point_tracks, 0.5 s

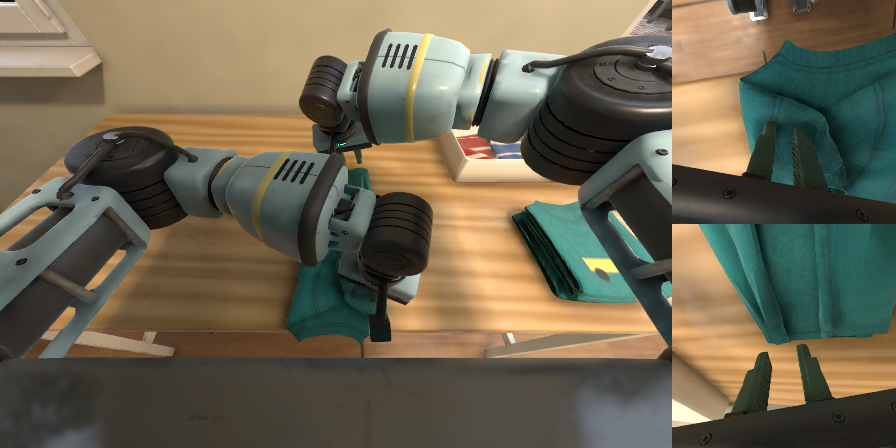R 36 -156 538, 24 21 95, -97 10 22, 28. L 59 127 418, -4 56 83, -92 -34 18, 17. Base. Head 0 55. Camera 1239, 0 -57 -82
0: (338.8, 127.7, 0.424)
1: (359.8, 156.6, 0.533)
2: (340.3, 159.9, 0.544)
10: (379.7, 265.5, 0.319)
11: (357.0, 287.2, 0.422)
12: (375.9, 295.0, 0.415)
base: (0.000, 0.000, 0.000)
head: (0.000, 0.960)

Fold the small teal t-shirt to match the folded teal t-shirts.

0: (338.8, 127.8, 0.424)
1: (359.8, 156.6, 0.533)
2: (340.3, 159.9, 0.544)
10: (379.6, 267.2, 0.323)
11: (357.4, 288.3, 0.426)
12: (375.7, 296.0, 0.420)
head: (0.000, 0.958)
